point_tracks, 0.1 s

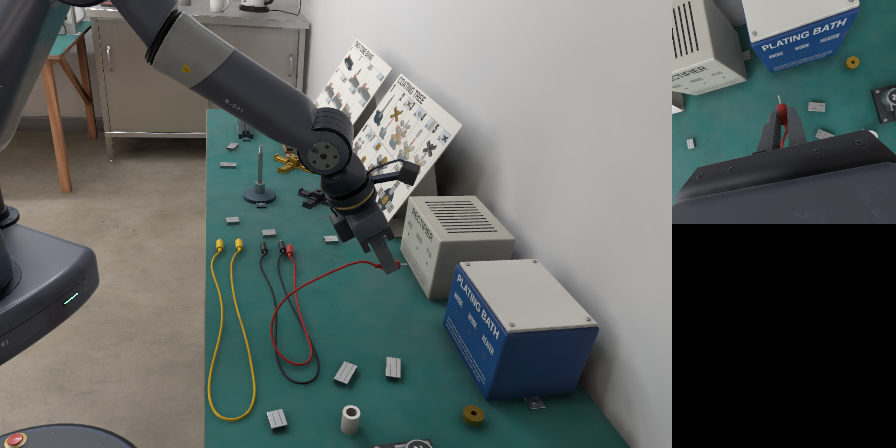R 77 56 822, 41 73 55, 23 50 -84, 13. Base. Camera 604, 9 -87 -48
0: (355.5, 200.4, 0.756)
1: (382.6, 254.1, 0.835)
2: (389.3, 266.1, 0.808)
base: (0.000, 0.000, 0.000)

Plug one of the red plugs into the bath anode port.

0: (360.3, 219.3, 0.772)
1: (388.1, 273.6, 0.844)
2: (391.9, 281.0, 0.827)
